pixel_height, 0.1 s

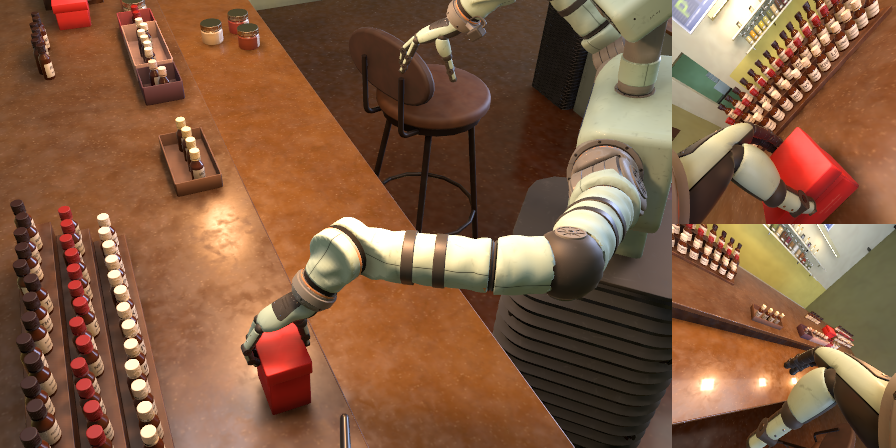R 175 628 1178, 0 100 0, -92 0 40, 81, tips 13 -10 103, 18 89 104, 3 90 105. L -85 793 643, 0 100 1, 94 -1 35, 64, tips 13 0 105, 17 -76 105, 3 -77 105. Camera 986, 0 65 76, 100 0 0

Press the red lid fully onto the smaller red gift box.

R427071358500500500500 L279347192499500501485t500485501i500511500m500505500
